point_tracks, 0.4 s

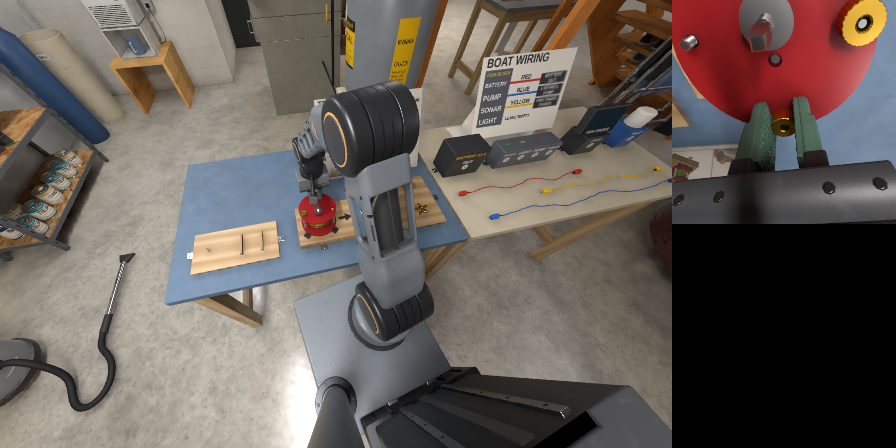R -72 -101 753, 0 53 85, -96 25 -15, 19. Base. Head -22 58. Camera 1536, 0 -53 -85
0: (310.1, 166.4, 0.651)
1: (319.1, 191.6, 0.756)
2: (307.8, 194.2, 0.750)
base: (0.000, 0.000, 0.000)
head: (-0.383, 1.013)

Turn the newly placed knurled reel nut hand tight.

0: (309.5, 166.2, 0.652)
1: (315.4, 194.1, 0.750)
2: (310.9, 191.1, 0.757)
base: (0.000, 0.000, -0.001)
